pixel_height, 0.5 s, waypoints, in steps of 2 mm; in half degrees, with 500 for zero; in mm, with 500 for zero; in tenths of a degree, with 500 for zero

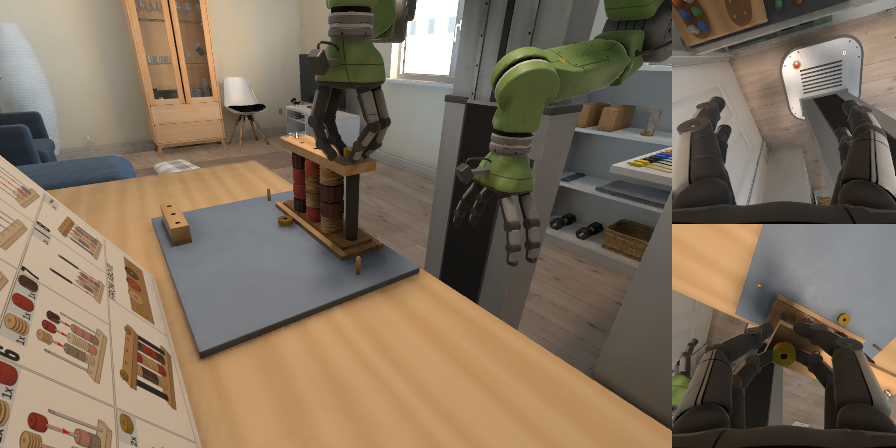R 19 129 533, 0 100 0, -87 0 50, 21, tips 19 -18 146, 18 18 146, -18 19 147, -18 -19 147. L 274 287 556, 0 100 0, -28 0 96, 126, tips 18 74 147, 18 -74 147, -18 -74 147, -18 74 147. Base. Camera 1095, 0 43 90, 100 0 0

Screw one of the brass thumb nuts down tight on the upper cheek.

R341147482499621500501t500500500i500500500m500482493r500519494 L490235404
